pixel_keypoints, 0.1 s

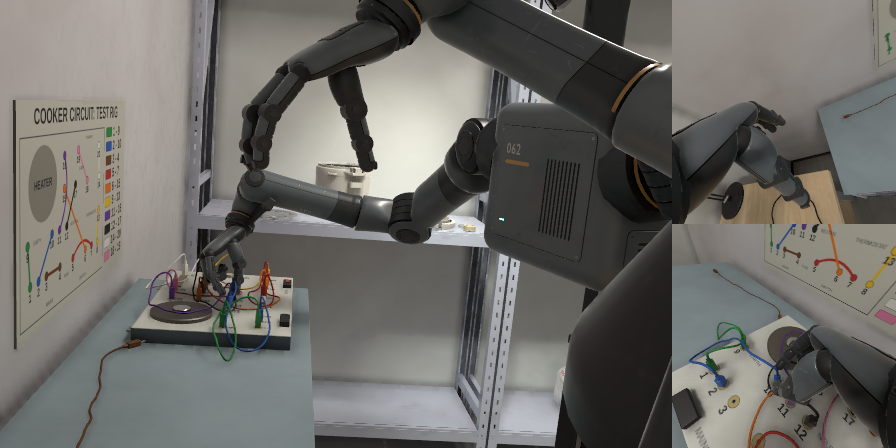R -225 134 1415, 22 96 -16, -86 12 -49, 7, tips 17 30 124, 25 63 125, 6 44 75, -13 40 67. L -24 -66 664, -8 98 17, 93 1 37, 96, tips 17 13 122, 29 -106 123, 6 -107 125, -18 -107 121. Base. Camera 468, 8 -98 -17

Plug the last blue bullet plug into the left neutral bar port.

R381511500397593499387595501t500500500i500500500m500500500r500500500 L484209500 B500500500
